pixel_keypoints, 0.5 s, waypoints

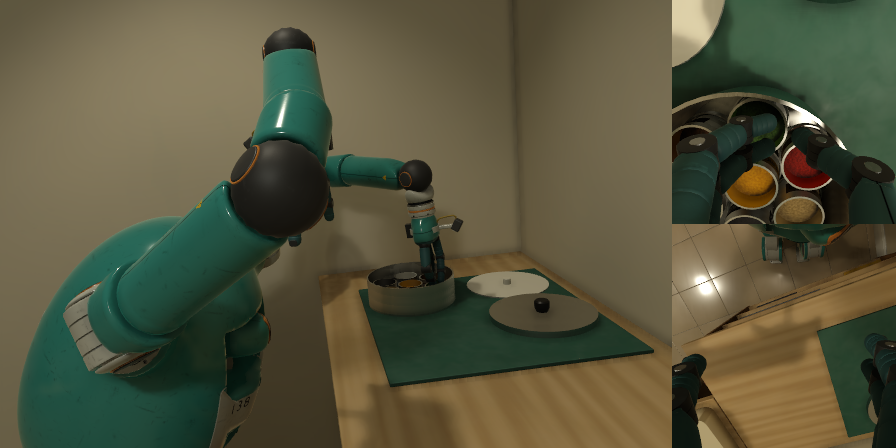R -39 -2 815, 11 97 21, 22 -23 95, 126, tips 0 -75 146, 12 74 147, -12 74 147. L 218 123 1252, 20 97 16, -37 23 -90, 12, tips 0 15 145, 12 -14 146, -12 -14 146. Base. Camera 476, -10 -97 -21

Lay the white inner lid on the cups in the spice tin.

R463373500 L621474523626553521629547527t500505501i500496500m500497501
